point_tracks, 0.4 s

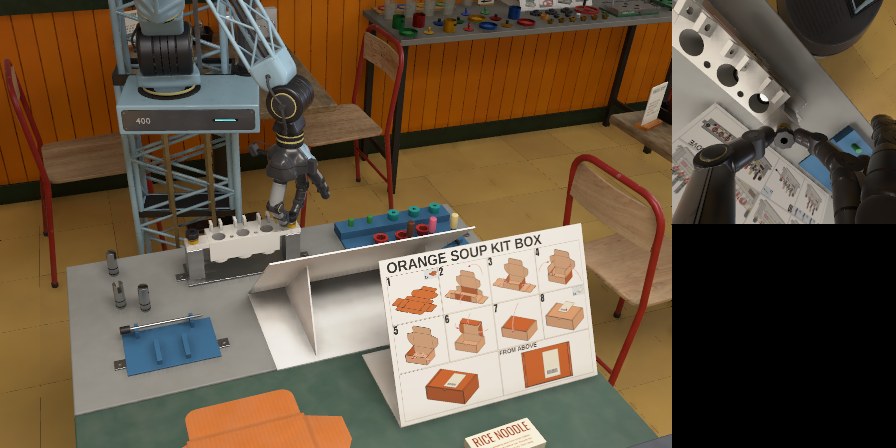R -106 -25 1585, -4 84 54, 48 -46 75, 23, tips 0 -24 175, 30 115 165, 0 22 177, -30 113 166. Base. Camera 1786, 3 -83 -55
0: (288.8, 165.1, 1.520)
1: (283.4, 216.1, 1.569)
2: (293.3, 207.7, 1.601)
3: (0.000, -0.024, 0.175)
4: (0.030, 0.115, 0.165)
5: (0.000, 0.022, 0.177)
6: (-0.030, 0.113, 0.166)
base: (0.000, 0.000, 0.000)

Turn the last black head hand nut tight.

0: (289.5, 164.8, 1.519)
1: (282.8, 212.3, 1.581)
2: (295.0, 211.3, 1.587)
3: (0.000, -0.011, 0.170)
4: (0.030, 0.102, 0.173)
5: (0.000, -0.001, 0.169)
6: (-0.030, 0.100, 0.174)
